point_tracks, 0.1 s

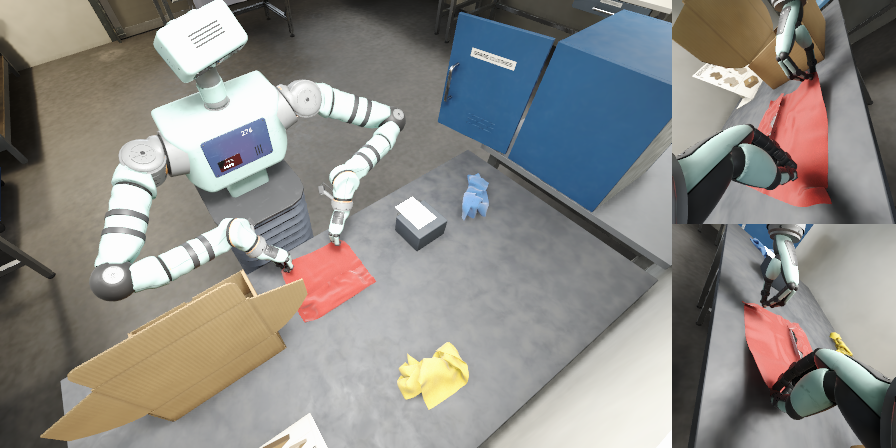R -162 132 1027, 7 60 79, 97 13 -19, 0, tips 13 36 103, 18 47 104, 3 48 104. L 3 52 1074, 7 62 78, 23 -77 59, 0, tips 12 -37 104, 17 -44 105, 3 -43 105. Base. Camera 925, -7 -60 -79
0: (273.8, 244.3, 0.932)
1: (279.3, 265.4, 1.029)
2: (285.5, 266.4, 1.025)
3: (0.013, 0.036, 0.103)
4: (0.018, 0.047, 0.104)
5: (0.003, 0.048, 0.104)
10: (333.0, 215.5, 0.980)
11: (336.5, 236.8, 1.080)
12: (335.1, 241.8, 1.068)
13: (0.012, -0.037, 0.104)
14: (0.017, -0.044, 0.105)
15: (0.003, -0.043, 0.105)
base: (0.000, 0.000, 0.000)

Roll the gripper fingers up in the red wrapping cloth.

0: (273.8, 244.3, 0.932)
1: (279.4, 265.4, 1.029)
2: (285.5, 266.4, 1.025)
3: (0.013, 0.037, 0.102)
4: (0.018, 0.046, 0.104)
5: (0.003, 0.047, 0.104)
10: (333.0, 215.2, 0.982)
11: (336.7, 236.5, 1.081)
12: (334.9, 241.4, 1.070)
13: (0.012, -0.031, 0.104)
14: (0.017, -0.047, 0.105)
15: (0.003, -0.048, 0.106)
